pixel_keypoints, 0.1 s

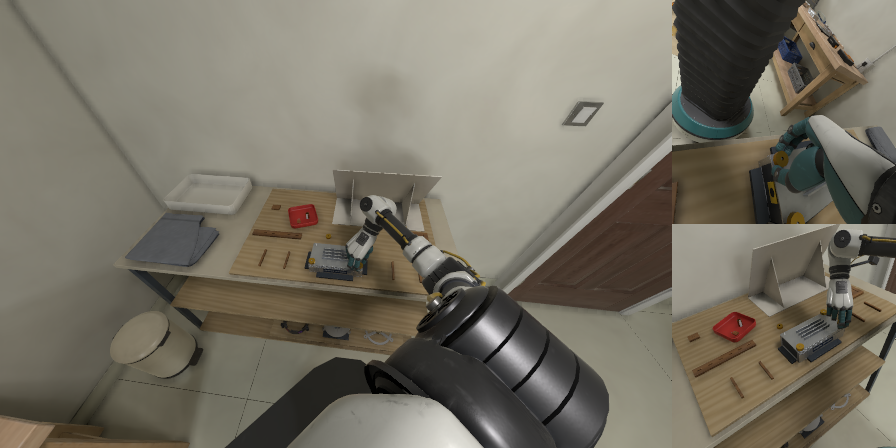R 87 147 809, 1 70 71, -73 49 -48, 21, tips 15 29 124, 24 64 125, 6 65 126, -10 40 66, -21 39 60. Base. Head -39 45. Camera 760, 0 -70 -71

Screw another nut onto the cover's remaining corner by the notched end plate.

R526527500526558491520560510t503528489i498487495m499484493r500500497l501500497 B500500500
